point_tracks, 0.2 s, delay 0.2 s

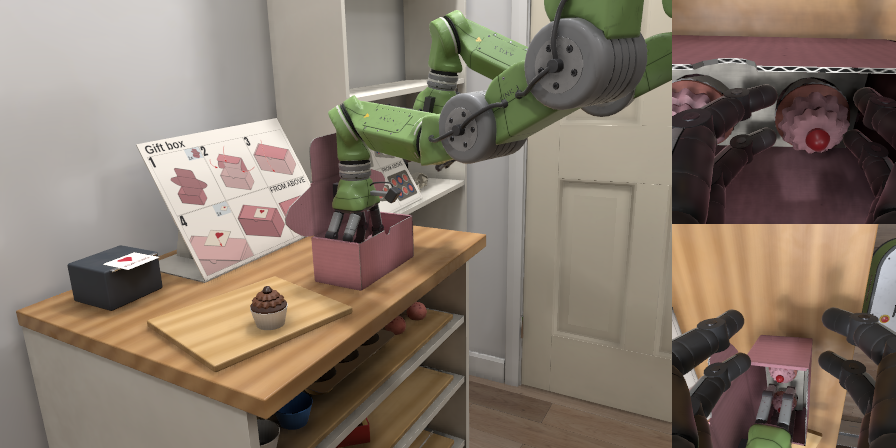R 195 -138 1265, -12 92 38, 81 31 -50, 55, tips 18 -36 147, 18 35 147, -18 35 147, -18 -35 147. L 44 56 1154, 6 96 28, -57 26 -78, 54, tips 18 58 146, 18 -13 146, -18 -13 146, -18 57 146. Base. Camera 414, -6 -96 -28
0: (437.6, 101.2, 1.220)
1: (411.7, 153.3, 1.284)
2: (443.2, 162.3, 1.246)
3: (0.018, -0.036, 0.147)
4: (0.018, 0.035, 0.147)
5: (-0.018, 0.035, 0.147)
6: (-0.018, -0.035, 0.147)
10: (355.1, 191.5, 1.121)
11: (347.3, 257.9, 1.125)
12: (368.2, 246.5, 1.183)
13: (0.018, 0.058, 0.146)
14: (0.018, -0.013, 0.146)
15: (-0.018, -0.013, 0.146)
16: (-0.018, 0.057, 0.146)
base: (0.000, 0.000, 0.000)

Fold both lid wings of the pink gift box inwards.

0: (437.6, 101.3, 1.220)
1: (414.2, 154.0, 1.281)
2: (440.5, 161.6, 1.249)
3: (0.018, -0.027, 0.147)
4: (0.018, 0.027, 0.147)
5: (-0.018, 0.027, 0.147)
6: (-0.018, -0.027, 0.147)
10: (354.9, 183.3, 1.116)
11: (347.9, 249.5, 1.123)
12: (367.1, 239.3, 1.176)
13: (0.019, 0.042, 0.147)
14: (0.018, -0.019, 0.147)
15: (-0.018, -0.019, 0.146)
16: (-0.018, 0.047, 0.146)
